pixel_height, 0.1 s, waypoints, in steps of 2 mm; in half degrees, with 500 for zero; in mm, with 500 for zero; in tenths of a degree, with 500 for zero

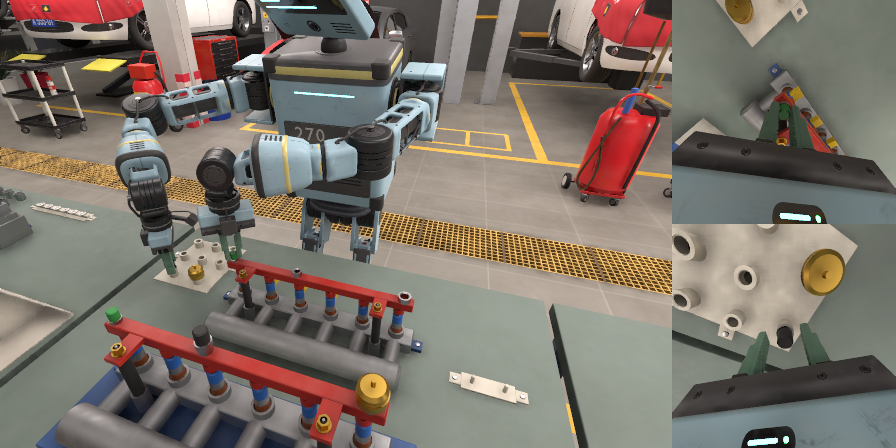R -442 593 733, -1 100 0, 35 0 -94, 44. L -236 486 640, -1 100 0, 93 1 36, 15. Base. Camera 1486, 0 54 84, 100 0 0

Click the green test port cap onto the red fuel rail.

R170263447500500499500 L232252500500500499485 B500500500
